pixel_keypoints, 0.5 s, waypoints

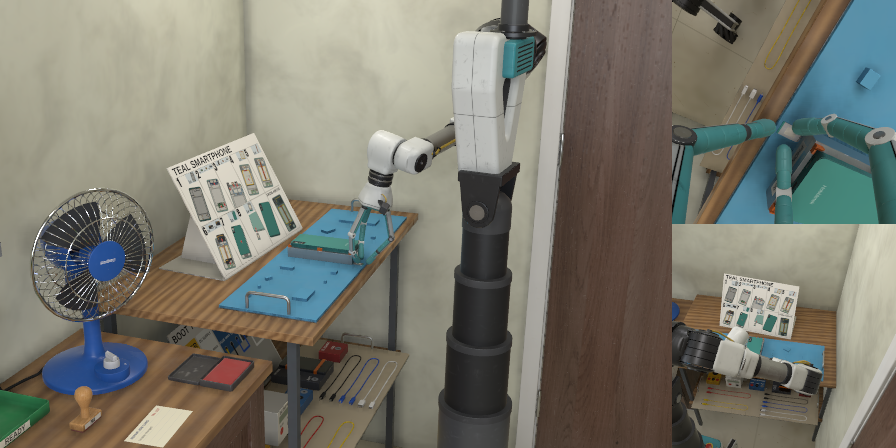R 67 85 2194, -19 91 37, -93 -29 24, 18, tips 0 -16 199, 13 8 199, -14 8 199. Base. Camera 809, 1 -95 -32

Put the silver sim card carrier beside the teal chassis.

R532484500535554498517548500t500500500i500500500m500500500 B500500500
